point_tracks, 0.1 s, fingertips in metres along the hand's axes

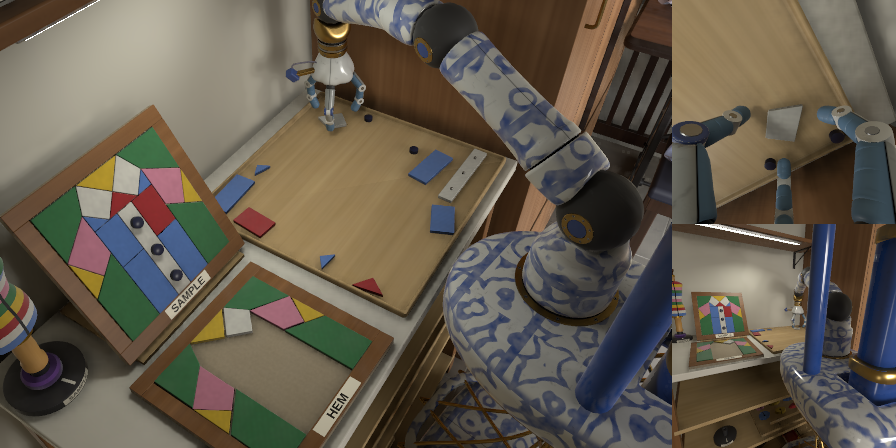R -6 -249 1335, 1 68 73, 13 -73 67, 84, tips 0 -51 146, 44 25 146, -43 25 147. Base. Camera 845, -1 -68 -73
0: (331.4, 62.7, 1.247)
1: (328.8, 124.9, 1.299)
2: (335.2, 96.4, 1.370)
3 thumb: (0.000, -0.051, 0.146)
4 index: (0.044, 0.025, 0.146)
5 middle: (-0.043, 0.025, 0.147)
base: (0.000, 0.000, 0.000)

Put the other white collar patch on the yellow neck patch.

0: (331.4, 64.1, 1.249)
1: (328.7, 125.9, 1.302)
2: (335.2, 97.8, 1.371)
3 thumb: (0.000, -0.048, 0.146)
4 index: (0.041, 0.024, 0.146)
5 middle: (-0.041, 0.024, 0.147)
